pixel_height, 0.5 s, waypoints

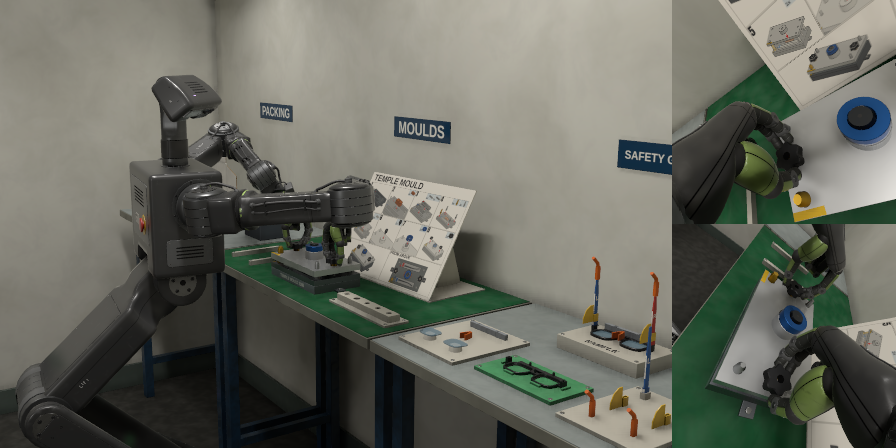R -6 519 2054, 0 100 2, -38 -2 93, 31, tips 13 21 124, 24 68 125, 6 66 124, -10 40 64, -21 39 57. L -113 513 2220, -1 100 -2, -77 -2 -64, 31, tips 15 -23 124, 24 -69 125, 6 -69 125, -10 -40 64, -21 -40 58. Base. Camera 600, 0 20 98, 100 1 0

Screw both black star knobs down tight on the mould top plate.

R333257081500583502485t505516497i499493498m500498499r500500496l500500497 L295241087499583498485t501484496i499510498m500509497r500500495l500500497 B500500500
